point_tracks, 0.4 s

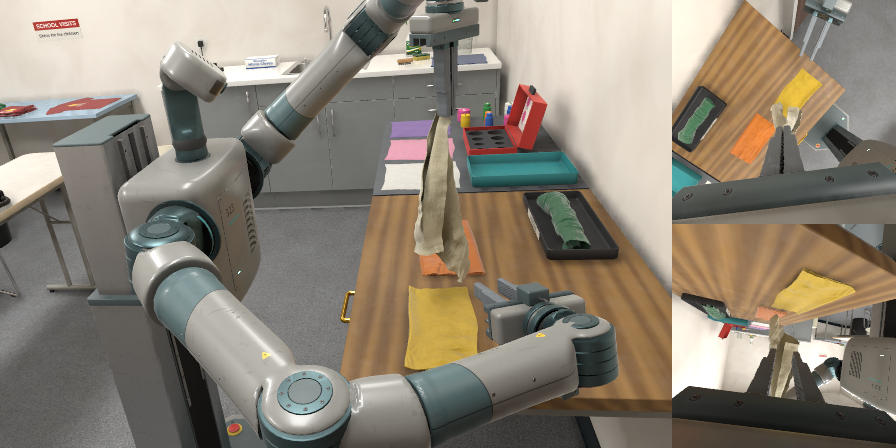R 257 108 917, -15 -17 97, -98 15 -13, 30. L 200 -208 1004, 10 91 41, -76 34 -55, 2. Base. Camera 1497, -9 -90 -42
0: (526.4, 311.8, 0.800)
1: (504.9, 285.7, 0.920)
2: (476.5, 290.8, 0.913)
10: (444.2, 38.7, 0.955)
11: (441.4, 109.3, 0.998)
12: (449.4, 106.5, 1.010)
base: (0.000, 0.000, 0.000)

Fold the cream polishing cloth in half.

0: (523.2, 311.3, 0.800)
1: (500.5, 285.2, 0.920)
2: (472.4, 290.6, 0.913)
10: (436.0, 39.6, 0.954)
11: (431.4, 110.1, 1.000)
12: (443.0, 107.5, 1.009)
